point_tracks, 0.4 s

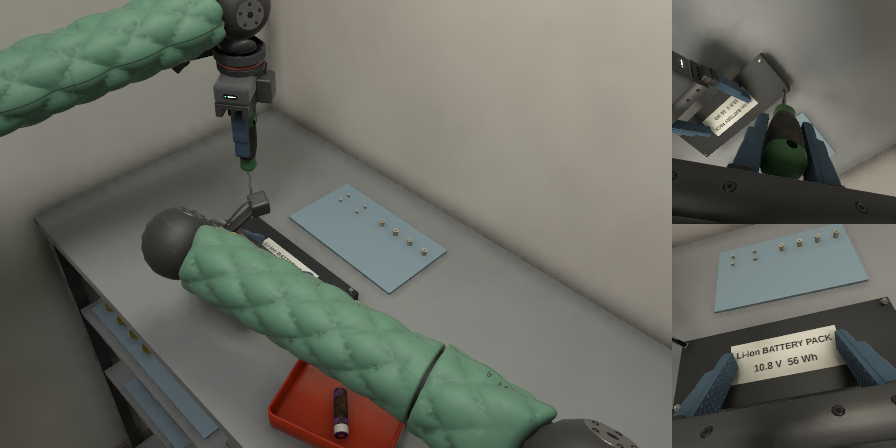R -85 53 898, 51 14 85, 71 49 -51, 100. L -134 -124 886, -4 74 67, 14 -66 74, 32. Base. Camera 698, 4 -74 -67
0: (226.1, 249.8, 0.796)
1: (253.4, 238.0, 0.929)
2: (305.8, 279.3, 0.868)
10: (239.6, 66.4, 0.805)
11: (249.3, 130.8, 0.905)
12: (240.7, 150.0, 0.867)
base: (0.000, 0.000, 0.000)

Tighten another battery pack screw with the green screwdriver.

0: (227.0, 251.9, 0.800)
1: (253.7, 240.3, 0.932)
2: (306.0, 281.7, 0.871)
10: (239.2, 69.3, 0.811)
11: (250.1, 140.2, 0.896)
12: (238.8, 144.8, 0.886)
